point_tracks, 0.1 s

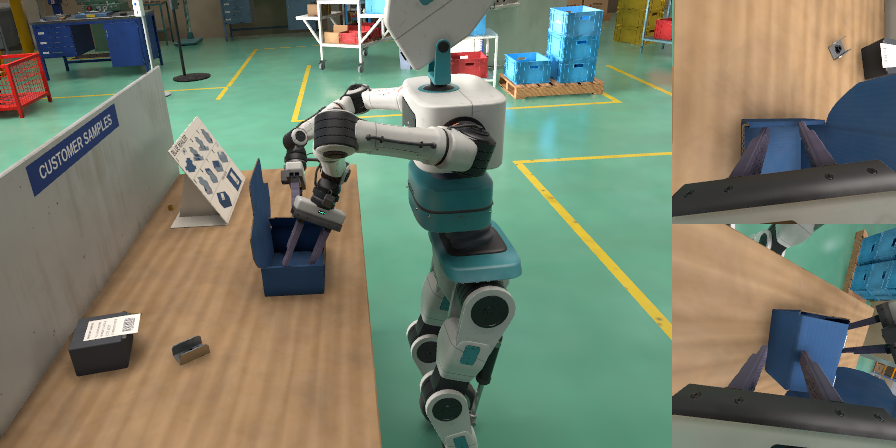R -112 -6 1725, 5 97 -25, -4 -25 -97, 60. L -97 103 1510, -37 91 18, -90 -31 -31, 54. Base. Camera 820, -6 -90 -43
0: (295.5, 182.1, 1.755)
1: (298.1, 224.3, 1.764)
2: (295.4, 217.4, 1.686)
10: (314.2, 220.4, 1.488)
11: (283.8, 258.8, 1.498)
12: (310.2, 267.0, 1.521)
base: (0.000, 0.000, 0.000)

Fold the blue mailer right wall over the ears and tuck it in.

0: (294.0, 182.9, 1.713)
1: (297.4, 225.1, 1.740)
2: (294.6, 222.4, 1.661)
10: (314.1, 224.0, 1.490)
11: (285.6, 263.3, 1.504)
12: (311.7, 270.2, 1.526)
